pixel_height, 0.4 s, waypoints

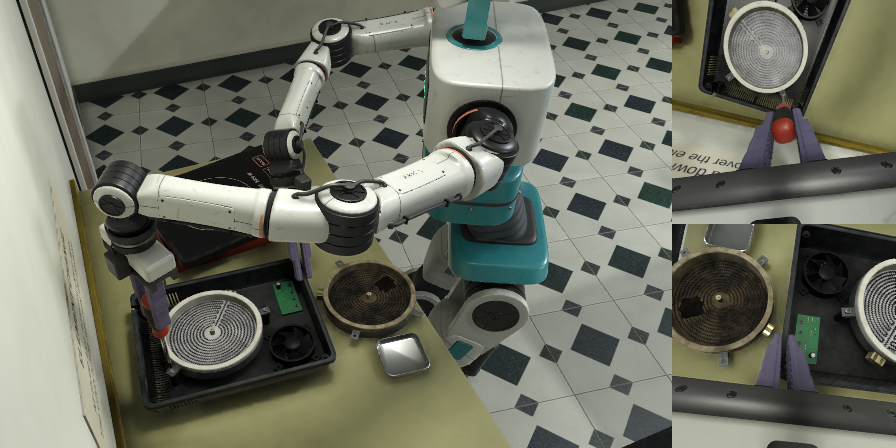R -63 979 923, 15 87 -48, -95 -1 -31, 8. L -286 826 688, 0 100 0, 70 0 -71, 27. Base. Camera 1035, 0 68 74, 100 0 0

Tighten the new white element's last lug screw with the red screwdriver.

R295276056500496499498 L152303231500500500473 B500500500
